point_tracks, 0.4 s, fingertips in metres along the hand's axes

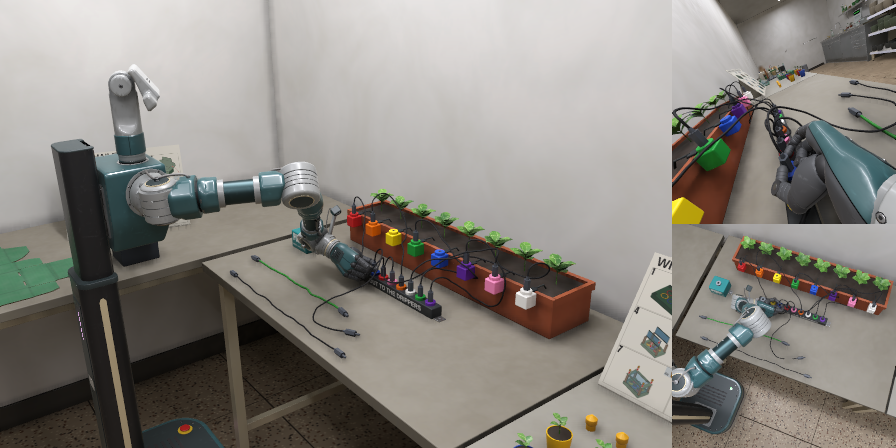R 120 127 1892, 90 40 17, 7 26 -96, 5, tips 18 33 105, 18 62 107, 7 44 69, -10 40 61, -21 40 56. Base. Camera 836, -4 -93 -35
0: (339.4, 251.1, 1.871)
1: (376.8, 266.3, 1.904)
2: (377.9, 269.1, 1.880)
3 thumb: (0.018, 0.033, 0.105)
4 index: (0.018, 0.062, 0.107)
5 middle: (0.007, 0.044, 0.069)
6 ring: (-0.010, 0.040, 0.061)
7 little: (-0.021, 0.040, 0.056)
base: (0.000, 0.000, 0.000)

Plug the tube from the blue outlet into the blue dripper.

0: (335.7, 246.5, 1.863)
1: (372.6, 261.3, 1.904)
2: (374.4, 265.5, 1.868)
3 thumb: (0.017, 0.024, 0.107)
4 index: (0.017, 0.069, 0.108)
5 middle: (0.007, 0.043, 0.074)
6 ring: (-0.010, 0.040, 0.067)
7 little: (-0.021, 0.039, 0.059)
